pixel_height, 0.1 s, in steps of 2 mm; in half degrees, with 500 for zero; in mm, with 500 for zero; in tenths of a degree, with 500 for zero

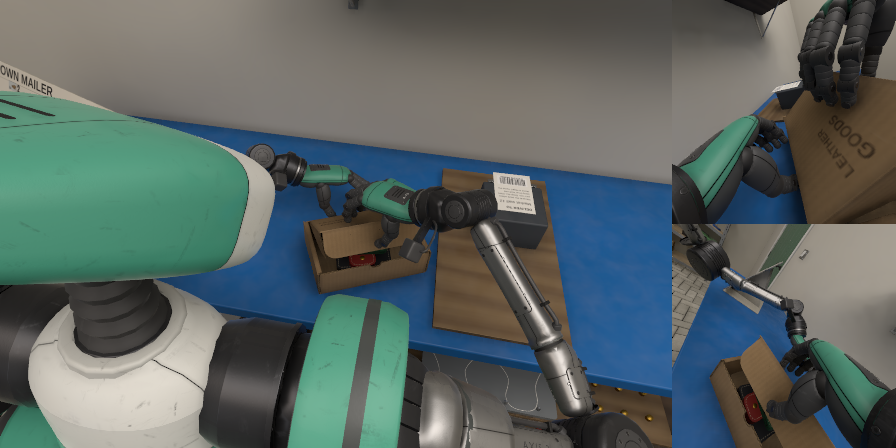R 51 585 514, -25 94 22, -72 -33 60, 55, tips 16 11 124, 21 81 125, 4 81 125, -13 80 122, -28 81 109. L 34 662 624, 44 86 -25, -88 36 -32, 50, tips 14 -14 125, 21 -80 125, 4 -79 125, -13 -80 122, -27 -82 109. Base. Camera 1513, 0 74 67, 100 0 0

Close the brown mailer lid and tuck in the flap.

R365234456506500507481t500509500i500497500m500499500r500496500l500496500 L352212425500500500499t503500500i500500500m500500500r500500500l500500500 B500500500
